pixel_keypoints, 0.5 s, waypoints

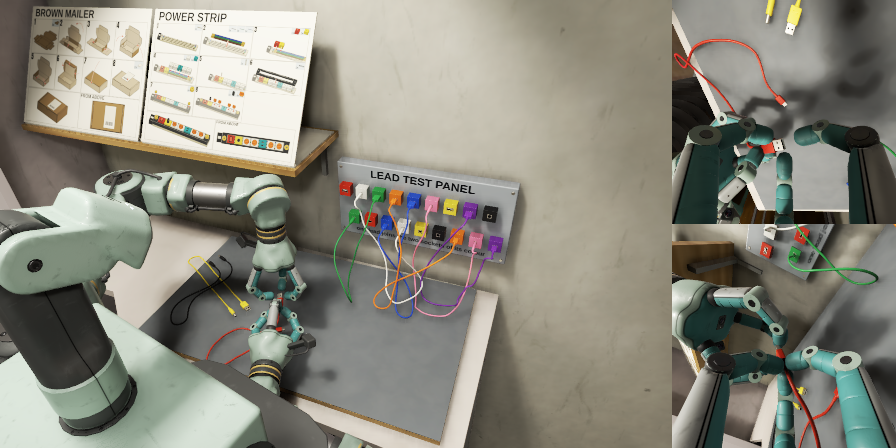R -122 178 976, 6 -63 78, -3 78 63, 6, tips 0 -9 132, 11 4 134, -9 7 134. L -121 157 996, 6 87 48, 5 -49 87, 26, tips 0 21 132, 19 -10 132, -19 -10 132. Base. Camera 799, -6 -83 -56

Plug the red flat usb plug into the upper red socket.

R435678499446604502447614498t500508494i486494489m512491489 L396510525409567529403588526t500500500i500499501m500499501 B500500500
